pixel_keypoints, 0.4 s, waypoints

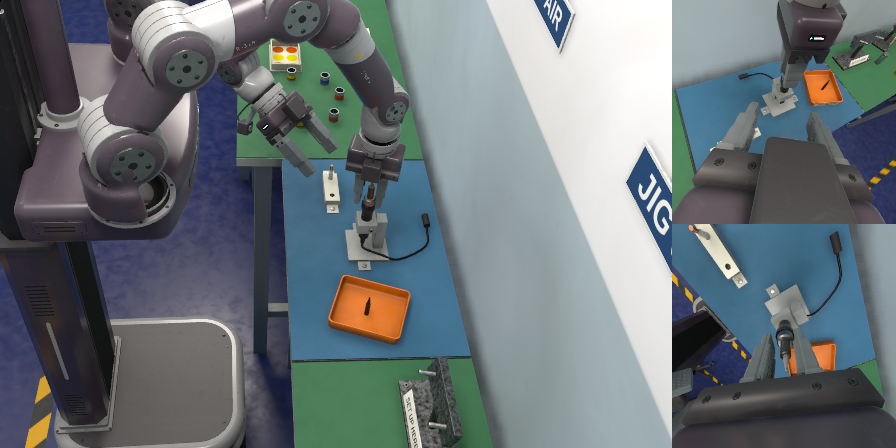R 61 -50 1336, -9 68 73, 97 23 -10, 29. L -31 -124 1344, 65 73 18, -50 60 -62, 70. Base. Camera 1077, 9 -68 -73

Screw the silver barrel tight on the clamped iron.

R540386500521466490543451510 L439326500470419500495380500 B500500500
